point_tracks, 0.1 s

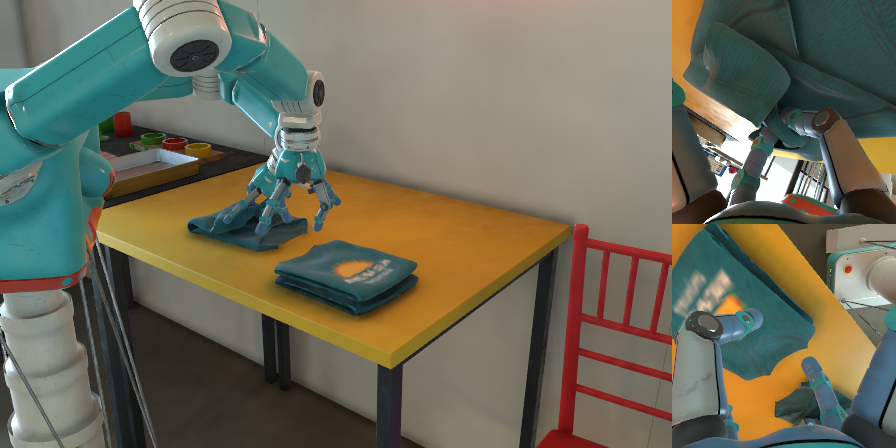R -57 -6 1112, 1 93 36, -78 -22 59, 50, tips 0 -32 123, 96 0 108, 0 32 123, -92 0 113. L -171 -29 1437, -45 66 61, 68 69 -25, 2, tips 0 5 122, 97 0 108, 0 -11 122, -94 0 109. Base. Camera 534, -1 -93 -36
0: (299.0, 149.4, 1.069)
1: (317.1, 223.8, 1.092)
2: (285.8, 214.7, 1.133)
3: (0.000, -0.032, 0.123)
4: (0.096, 0.000, 0.108)
5: (0.000, 0.032, 0.123)
6: (-0.092, 0.000, 0.113)
10: (277.8, 170.2, 1.364)
11: (259.2, 213.0, 1.434)
12: (252.6, 206.0, 1.440)
13: (0.000, 0.005, 0.122)
14: (0.097, 0.000, 0.108)
15: (0.000, -0.011, 0.122)
16: (-0.094, 0.000, 0.109)
base: (0.000, 0.000, 0.000)

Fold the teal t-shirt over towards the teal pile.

6: (-0.095, 0.000, 0.109)
10: (277.6, 169.9, 1.364)
11: (259.5, 213.1, 1.434)
12: (252.2, 205.5, 1.440)
13: (0.000, 0.008, 0.122)
15: (0.000, -0.010, 0.123)
16: (-0.096, 0.000, 0.108)
